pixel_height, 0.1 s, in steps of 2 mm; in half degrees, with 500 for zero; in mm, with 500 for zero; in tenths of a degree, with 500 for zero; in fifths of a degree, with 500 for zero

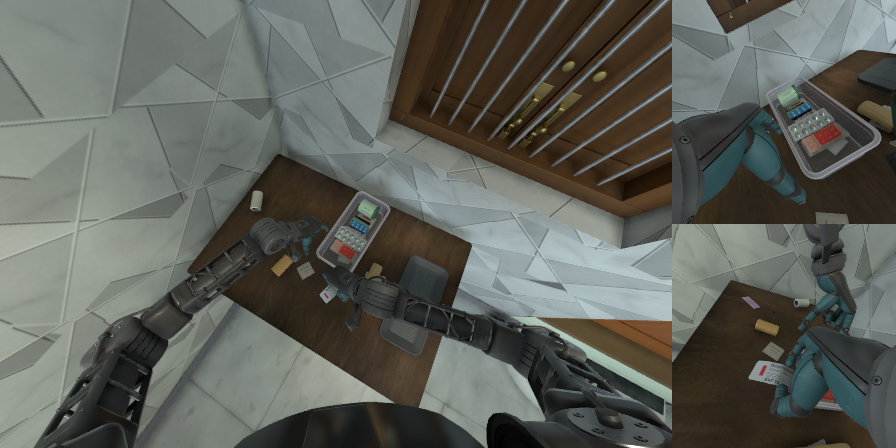R -6 737 68, -15 98 -15, -65 2 76, 18, tips 17 23 107, 17 69 108, 6 43 68, -10 41 60. L -65 736 228, 16 98 -14, -61 -1 -79, 63, tips 15 7 125, 15 -100 125, 6 -43 74, -10 -40 66. Base. Head -6 69. Camera 1605, 0 93 36, 100 0 0

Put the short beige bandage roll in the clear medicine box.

R336277434500532499497t500501499i500498499m500500501r500500500 L298247434500503500499t500500500i500500500m500500499r500500500 B500500500 E500500
